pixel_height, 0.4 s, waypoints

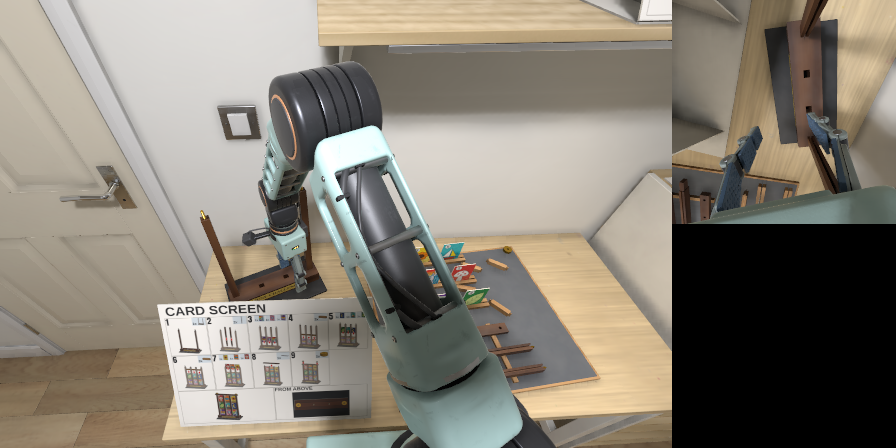R -116 709 502, 0 100 0, -55 0 83, 80. Base. Camera 829, 0 72 69, 100 0 0

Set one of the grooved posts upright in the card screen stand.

R275267080501516500500 B500500500
